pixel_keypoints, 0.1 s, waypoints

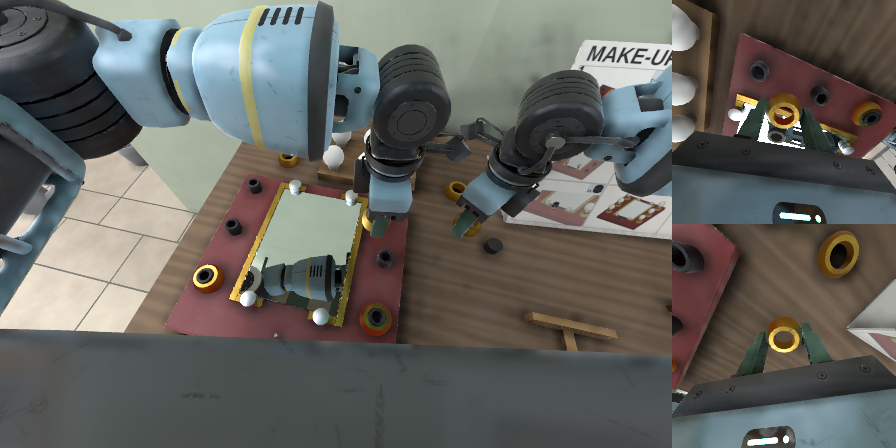R 236 -5 448, 0 53 85, 79 -52 32, 47. L 69 -12 423, 0 52 85, -7 85 -52, 47. Base. Camera 1238, 0 -52 -85

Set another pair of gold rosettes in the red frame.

R673426491623508497643484491 L556412489542511499542469486 B501500501
